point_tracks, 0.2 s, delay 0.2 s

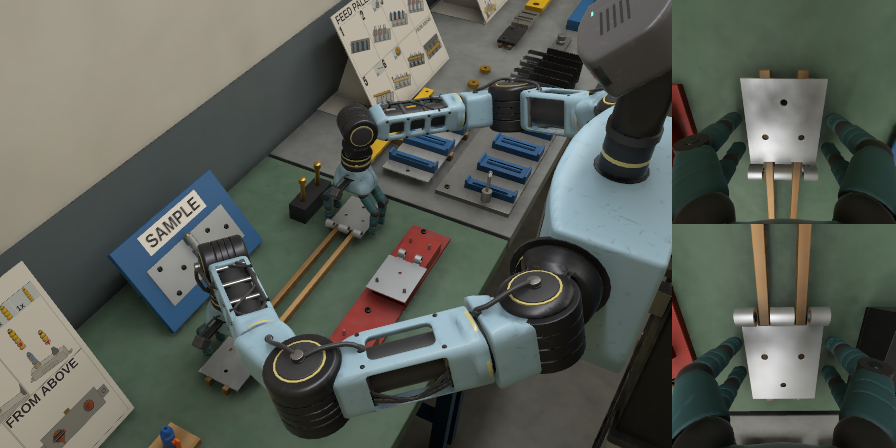R 39 -19 1464, 0 75 66, -87 -33 37, 87, tips 19 -52 131, 19 51 132, -19 52 132, -19 -52 132. L -167 220 1193, 0 75 66, -87 -32 37, 87, tips 19 51 131, 19 -52 131, -19 -52 131, -19 52 131. Base. Camera 980, 0 -75 -66
0: (354.9, 168.3, 1.384)
1: (376.4, 222.5, 1.444)
2: (331.6, 205.9, 1.484)
3: (0.019, -0.052, 0.131)
4: (0.019, 0.051, 0.132)
5: (-0.019, 0.052, 0.132)
6: (-0.019, -0.052, 0.132)
10: (229.9, 304.7, 1.114)
11: (211.9, 340.2, 1.213)
12: (263.4, 364.9, 1.173)
13: (0.019, 0.051, 0.131)
14: (0.019, -0.052, 0.131)
15: (-0.019, -0.052, 0.131)
16: (-0.019, 0.052, 0.131)
base: (0.000, 0.000, 0.000)

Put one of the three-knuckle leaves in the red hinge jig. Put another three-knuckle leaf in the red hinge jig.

0: (355.4, 171.3, 1.390)
1: (374.2, 224.3, 1.452)
2: (334.3, 209.4, 1.487)
3: (0.019, -0.046, 0.131)
4: (0.019, 0.045, 0.131)
5: (-0.019, 0.045, 0.131)
6: (-0.019, -0.051, 0.131)
10: (230.7, 308.0, 1.119)
11: (215.3, 344.3, 1.216)
12: (260.8, 366.3, 1.180)
13: (0.019, 0.044, 0.131)
14: (0.019, -0.046, 0.131)
15: (-0.019, -0.049, 0.131)
16: (-0.019, 0.044, 0.131)
